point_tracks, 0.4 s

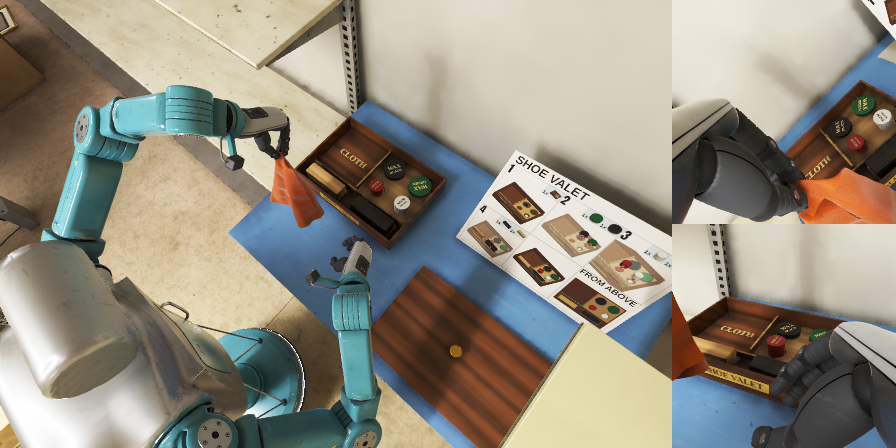R 13 69 848, -38 -3 92, 65 -72 25, 32, tips 15 23 124, 21 70 125, 4 70 126. L -115 -151 724, 11 40 91, -71 67 -21, 0, tips 13 -36 126, 21 -51 126, 4 -50 127. Base. Camera 987, -11 -40 -91
0: (363.4, 257.7, 0.737)
1: (333.6, 259.6, 0.842)
2: (347.5, 243.9, 0.854)
3: (0.015, 0.023, 0.124)
4: (0.021, 0.070, 0.125)
5: (0.004, 0.070, 0.126)
10: (262.0, 109.4, 0.615)
11: (275.8, 152.9, 0.722)
12: (283.0, 146.8, 0.726)
13: (0.013, -0.036, 0.126)
14: (0.021, -0.051, 0.126)
15: (0.004, -0.050, 0.127)
base: (0.000, 0.000, 0.000)

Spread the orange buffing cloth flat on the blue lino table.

0: (354.9, 247.9, 0.748)
1: (323.3, 247.6, 0.847)
2: (333.8, 234.5, 0.858)
3: (0.016, 0.028, 0.123)
4: (0.021, 0.066, 0.125)
5: (0.004, 0.067, 0.125)
10: (261.9, 108.9, 0.616)
11: (275.1, 151.9, 0.723)
12: (283.8, 147.6, 0.725)
13: (0.016, -0.055, 0.119)
14: (0.020, -0.039, 0.121)
15: (0.005, -0.042, 0.123)
